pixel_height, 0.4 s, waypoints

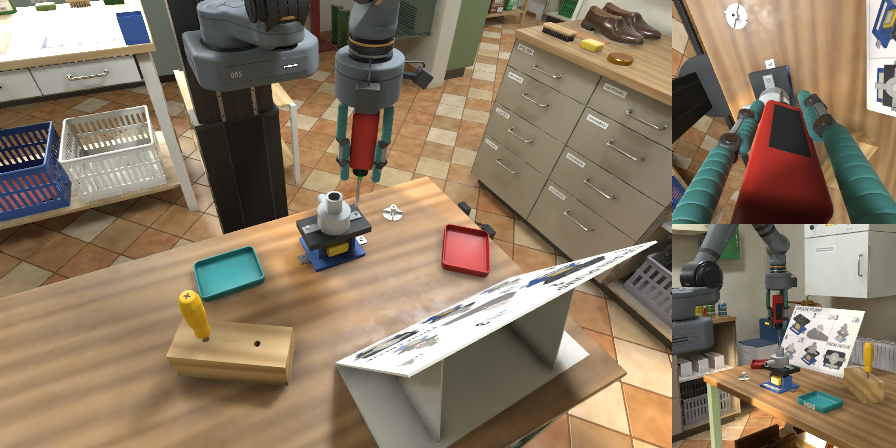R 53 398 550, 0 100 1, 82 1 -57, 48. Base. Camera 637, 1 70 71, 100 -2 0

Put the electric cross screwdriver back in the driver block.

R336196246500499500490 B500500500
